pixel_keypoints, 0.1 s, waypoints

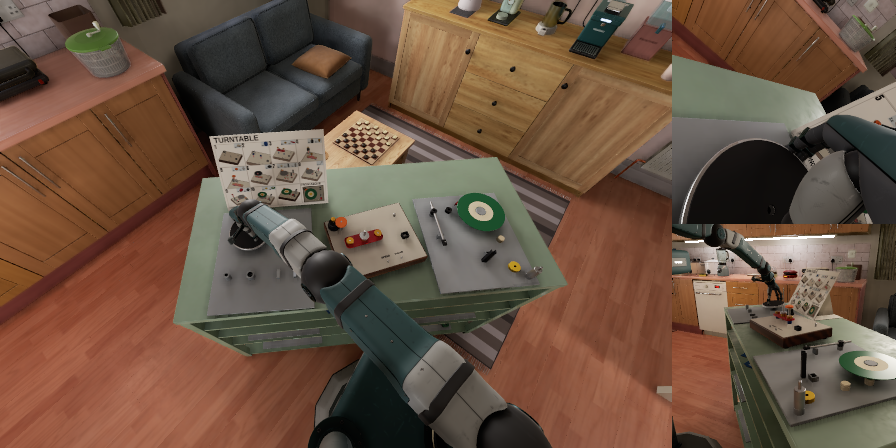R -319 15 990, 2 52 86, -69 -61 38, 96, tips 15 -12 121, 21 106 124, 4 107 124. Base. Head 32 58. Camera 904, 0 -53 -85

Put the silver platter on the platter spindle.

R400480507420522507402492506t501481490i500520487m500520487 E501500
